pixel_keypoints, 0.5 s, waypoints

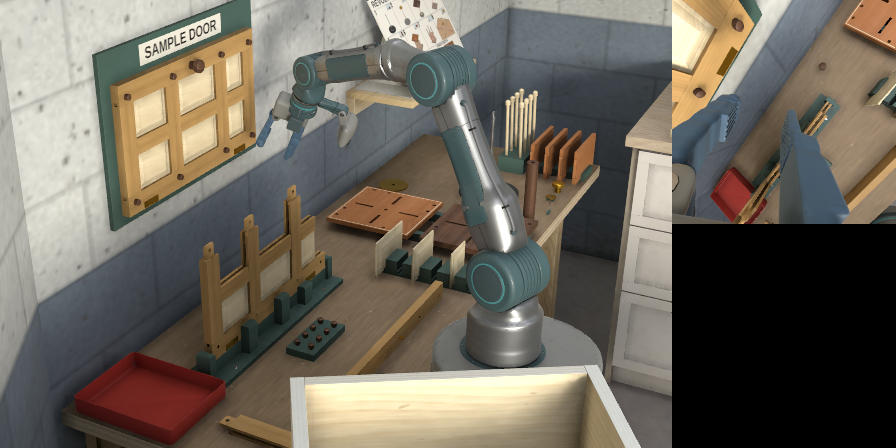R -117 -171 2513, -29 67 68, 93 37 3, 54. Base. Camera 1310, 0 -90 -43

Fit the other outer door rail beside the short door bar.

R457391441422447434453454445 B500500500
